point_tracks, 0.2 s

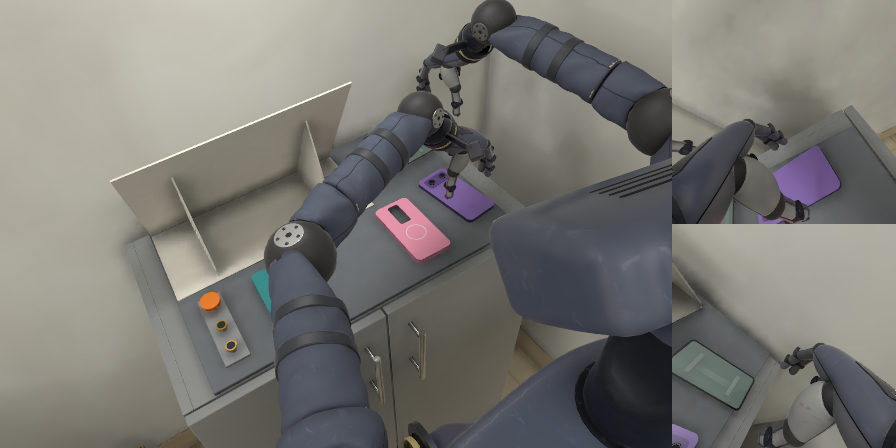R 214 -256 1050, 12 68 73, -55 -56 61, 81, tips 15 -1 125, 24 94 126, 6 95 125, -10 40 66, -21 39 60. L 249 -83 966, 12 68 72, -80 50 -33, 80, tips 16 0 125, 24 -95 126, 6 -96 125, -10 -40 63, -21 -40 57. Base. Camera 739, -12 -68 -72
0: (441.2, 44.3, 0.962)
1: (456.2, 109.0, 1.019)
2: (423.0, 88.8, 1.080)
3: (0.015, -0.001, 0.125)
4: (0.024, 0.094, 0.126)
5: (0.006, 0.095, 0.125)
6: (-0.010, 0.040, 0.066)
7: (-0.021, 0.039, 0.060)
10: (470.6, 127.5, 0.879)
11: (447.1, 191.7, 0.950)
12: (484.8, 166.9, 0.983)
13: (0.016, 0.000, 0.125)
14: (0.024, -0.095, 0.126)
15: (0.006, -0.096, 0.125)
16: (-0.010, -0.040, 0.063)
17: (-0.021, -0.040, 0.057)
base: (0.000, 0.000, 0.000)

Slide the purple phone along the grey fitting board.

0: (440.9, 44.5, 0.963)
1: (456.0, 109.2, 1.019)
2: (422.8, 89.0, 1.081)
3: (0.015, -0.001, 0.124)
4: (0.024, 0.095, 0.125)
10: (470.4, 139.4, 0.896)
11: (448.1, 201.0, 0.967)
12: (483.6, 177.4, 0.999)
13: (0.015, -0.001, 0.125)
14: (0.024, -0.094, 0.126)
15: (0.006, -0.094, 0.125)
17: (-0.021, -0.039, 0.057)
